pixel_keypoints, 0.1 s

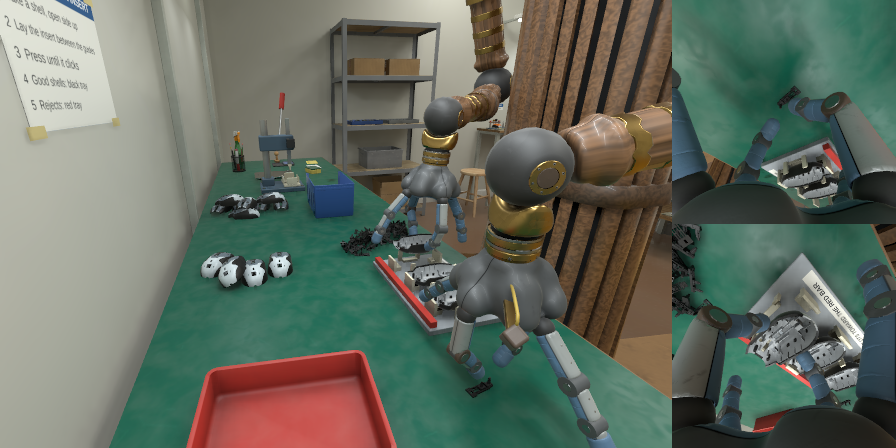R 208 33 805, -9 94 32, 25 33 -91, 57, tips 0 -38 178, 116 0 177, 0 39 178, -116 0 177. L 218 196 469, 5 91 42, -91 21 -35, 23, tips 0 22 179, 146 0 157, 0 -21 179, -146 0 157. Camera 401, -1 -94 -35

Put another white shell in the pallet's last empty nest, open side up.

R592448500578513492590527508t500507497i500500500m500490496r500500500 L664600500639712499663694502t500500500i500500500m500500500r500500500
